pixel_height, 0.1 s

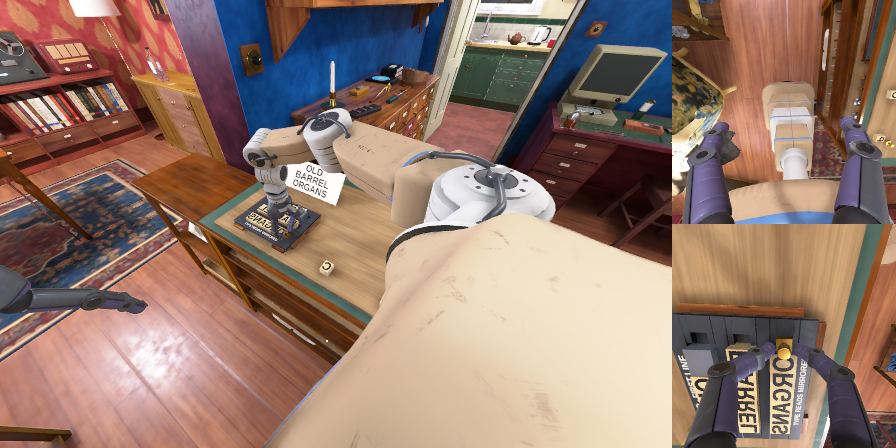R -168 558 516, 0 100 0, -53 0 -85, 20, tips 0 -18 146, 0 18 147. L -294 274 64, 0 100 0, 53 0 85, 126, tips 0 75 146, 0 -74 147. Base. Head -58 45. Camera 613, 0 71 70, 100 0 0

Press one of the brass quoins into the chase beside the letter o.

R285231056500500500499t500501500i500500500 L059361339
